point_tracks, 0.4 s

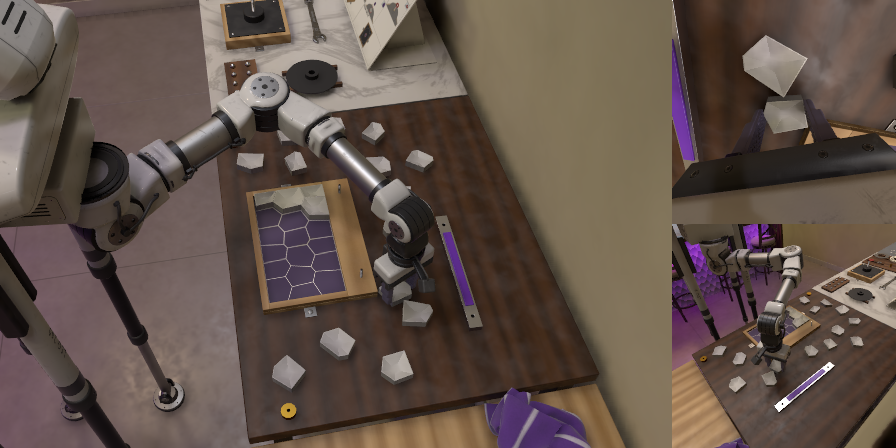R 126 130 1334, -1 62 79, -80 46 -38, 52. Base. Camera 1154, 0 -62 -78
0: (403.9, 253.5, 1.240)
1: (412.1, 279.5, 1.348)
2: (384.3, 297.6, 1.321)
base: (0.000, 0.000, 0.000)

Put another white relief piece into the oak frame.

0: (400.9, 235.4, 1.211)
1: (406.3, 263.5, 1.319)
2: (384.5, 281.9, 1.292)
